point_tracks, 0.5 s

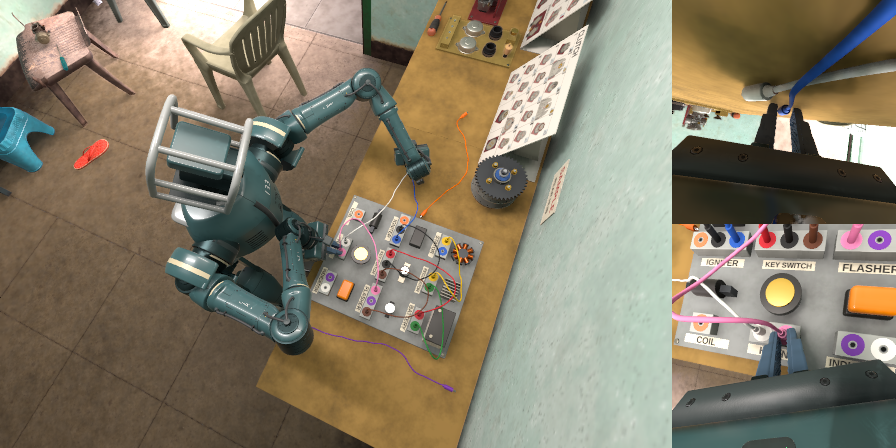R 5 80 1234, 65 29 70, -7 94 -32, 10. L 251 -284 1395, -3 -55 84, -99 12 5, 18. Base. Camera 1231, -9 -36 -93
0: (309.9, 238.6, 1.150)
1: (336.8, 244.0, 1.239)
2: (336.2, 253.0, 1.229)
10: (411.9, 156.8, 1.295)
11: (400.1, 143.8, 1.396)
12: (410.9, 142.4, 1.394)
base: (0.000, 0.000, 0.000)

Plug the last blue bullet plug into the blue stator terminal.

0: (311.9, 240.4, 1.165)
1: (337.2, 247.3, 1.255)
2: (336.8, 253.5, 1.248)
10: (412.1, 157.1, 1.296)
11: (402.9, 143.9, 1.397)
12: (408.5, 143.2, 1.396)
